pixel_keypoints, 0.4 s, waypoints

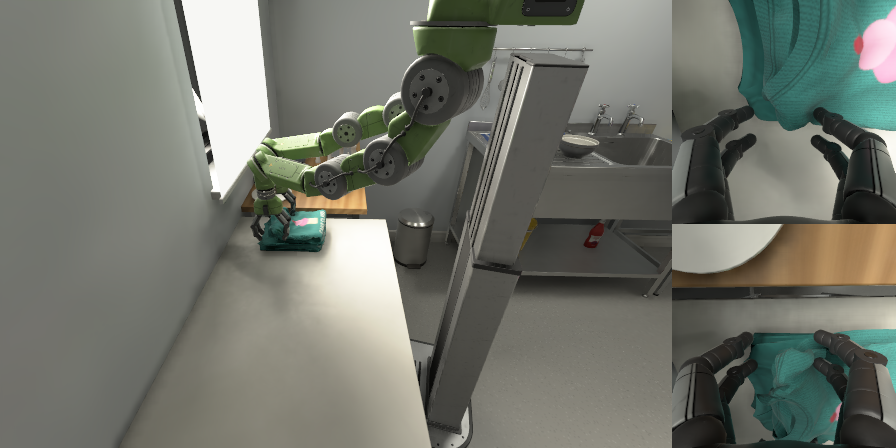R -222 -49 1302, 7 85 53, 100 -5 -4, 67, tips 18 -42 147, 18 41 146, -18 44 147, -18 -41 146. L -221 35 1138, 3 85 53, 100 -2 -2, 66, tips 19 40 147, 18 -42 147, -18 -41 147, -18 42 147. Base. Camera 711, 1 -85 -53

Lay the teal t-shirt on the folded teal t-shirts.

R439441500433482501455480501t500500500m500495500r500500500 L436459492452505493425505492t500501500i500500500m500499500r500500500 B500500500
